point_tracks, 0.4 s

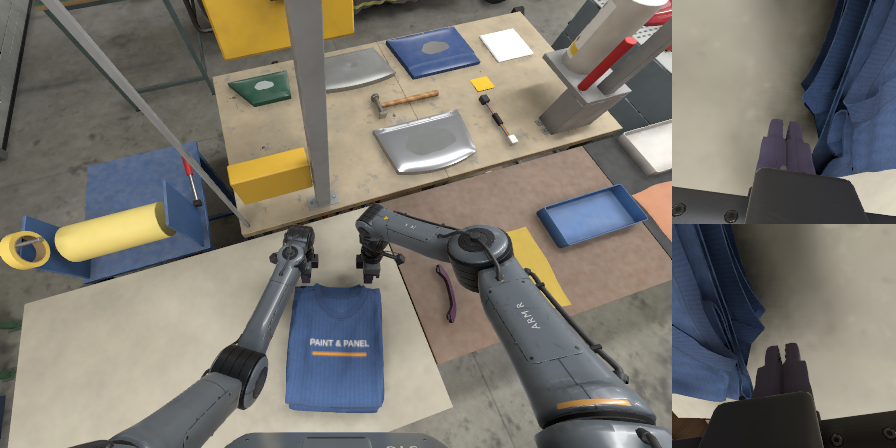R 110 188 899, 0 71 71, 1 -71 71, 5. L -102 186 899, 0 71 71, 0 71 -71, 4. Base. Head 0 69. Camera 957, 0 -36 -93
0: (370.4, 256.0, 0.814)
1: (367.2, 280.8, 0.890)
2: (366.6, 274.6, 0.908)
10: (302.3, 255.5, 0.815)
11: (305.0, 280.2, 0.891)
12: (305.5, 274.2, 0.908)
base: (0.000, 0.000, 0.000)
head: (0.000, 1.201)

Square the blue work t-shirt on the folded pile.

0: (370.5, 258.5, 0.812)
1: (367.3, 283.5, 0.886)
2: (366.7, 276.6, 0.906)
10: (301.9, 258.8, 0.811)
11: (304.6, 283.8, 0.886)
12: (305.2, 276.9, 0.905)
